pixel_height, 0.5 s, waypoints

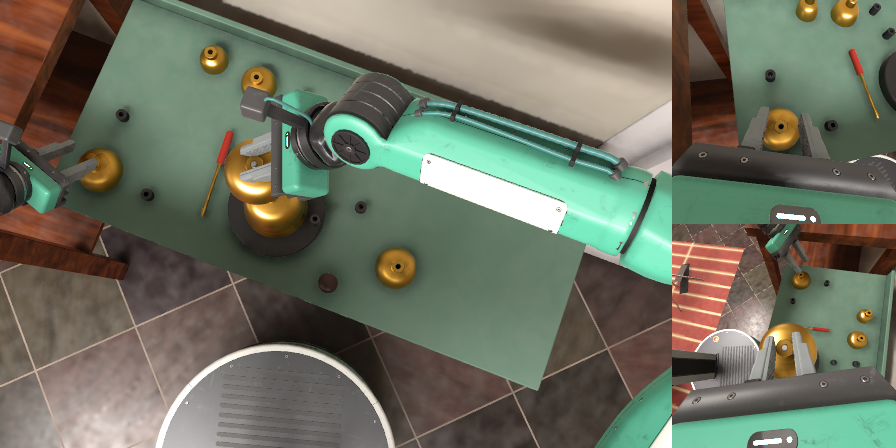R -97 742 183, -64 77 -1, -1 1 100, 21. L -411 987 253, 40 76 50, 78 0 -63, 38. Base. Camera 1081, 1 99 14, 100 -1 0

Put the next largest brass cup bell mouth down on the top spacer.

R261180238500500500479 L077156095 B500500500
